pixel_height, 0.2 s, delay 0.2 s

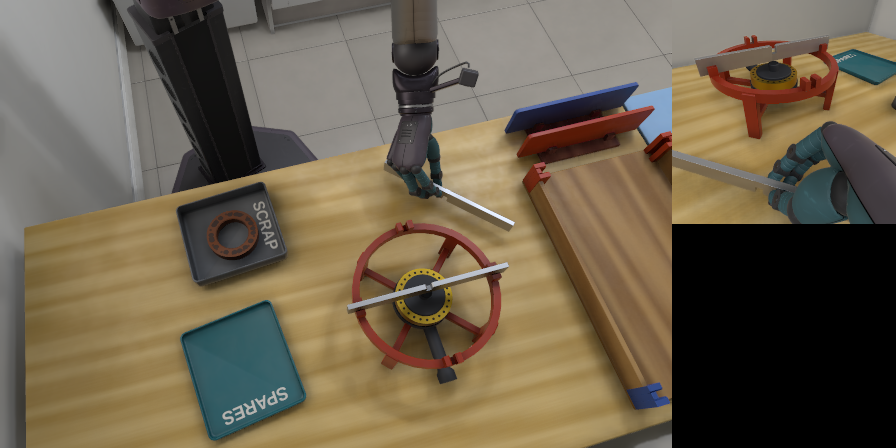R 182 770 423, 48 82 -33, -54 -2 -84, 2, tips 15 38 125, 24 55 126, 6 55 125, -10 41 58, -21 39 53. Camera 807, 0 91 41, 100 0 0

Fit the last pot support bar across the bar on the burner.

R434184045500500499498t503526489i497487495m500490495r499502498l500502498
